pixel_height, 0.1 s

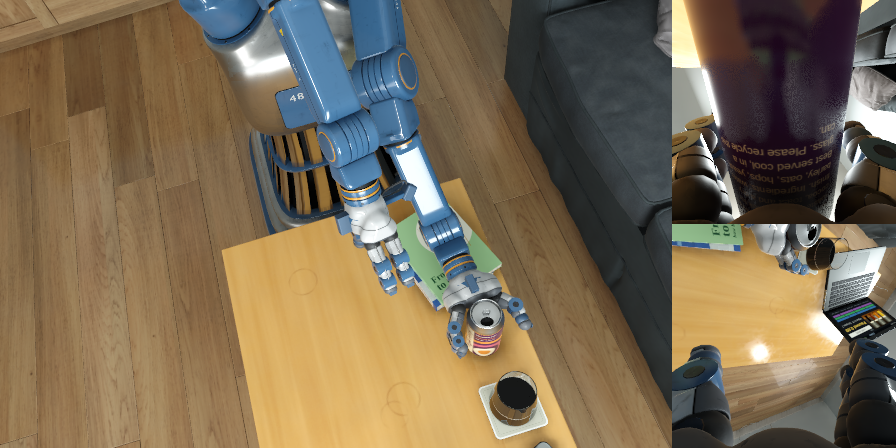R -75 965 474, 10 88 -47, 45 -46 -77, 115, tips 0 -72 115, 15 70 117, -15 70 117. L 108 1170 410, 33 11 -94, 94 1 34, 101, tips 0 63 116, 15 -61 117, -15 -61 118. Camera 1280, -13 87 48, 99 15 0

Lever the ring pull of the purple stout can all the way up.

R377256316t500500500 L489330111500500500501t500501500i500499500m500500500
